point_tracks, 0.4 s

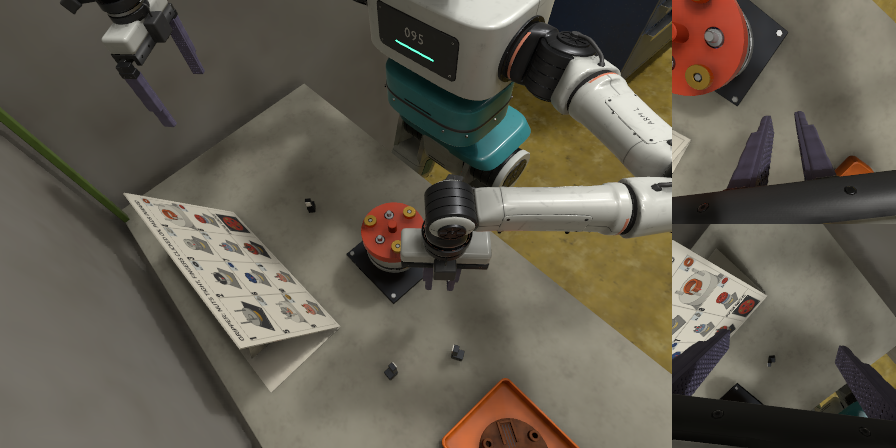R -293 -250 787, 17 49 86, 23 -86 45, 128. L 188 106 751, 16 48 86, 98 1 -19, 27. Base. Camera 866, -16 -49 -86
0: (146.3, 36.9, 0.684)
1: (165.3, 121.3, 0.753)
2: (196.3, 65.1, 0.820)
10: (442.3, 253.6, 0.648)
11: (451.6, 281.6, 0.747)
12: (425.3, 280.6, 0.756)
base: (0.000, 0.000, 0.000)

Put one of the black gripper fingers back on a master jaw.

0: (146.3, 36.9, 0.684)
1: (165.3, 121.2, 0.753)
2: (196.3, 65.1, 0.819)
10: (456.1, 294.9, 0.645)
11: (460.0, 309.6, 0.752)
12: (440.2, 324.8, 0.745)
